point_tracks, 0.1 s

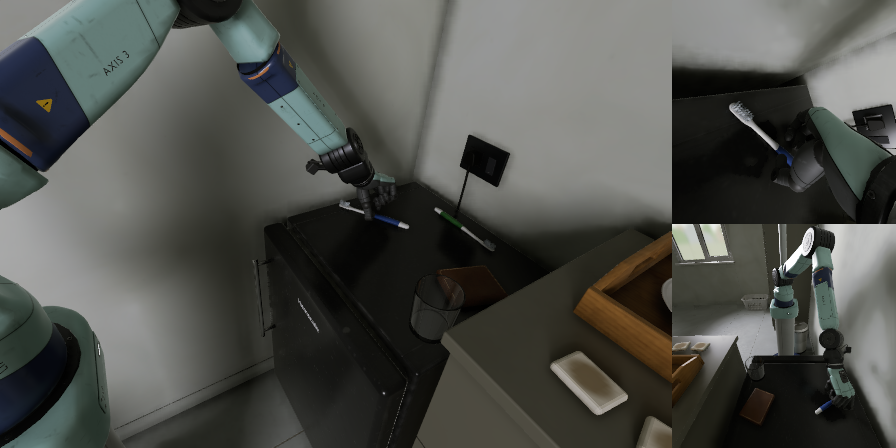R 102 -23 896, 25 87 43, 47 -50 73, 13, tips 17 27 106, 18 66 107, 6 43 74, -10 40 66, -22 39 60. Camera 512, 6 -81 -59
0: (366.0, 168.8, 0.844)
1: (373.7, 217.1, 0.885)
2: (378.8, 210.7, 0.908)
3: (0.017, 0.027, 0.106)
4: (0.018, 0.066, 0.107)
5: (0.006, 0.043, 0.074)
6: (-0.010, 0.040, 0.066)
7: (-0.022, 0.039, 0.060)

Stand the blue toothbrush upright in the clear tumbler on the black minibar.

0: (365.7, 171.5, 0.849)
1: (373.3, 219.4, 0.889)
2: (378.4, 213.0, 0.913)
5: (0.006, 0.043, 0.075)
6: (-0.010, 0.040, 0.067)
7: (-0.021, 0.039, 0.060)
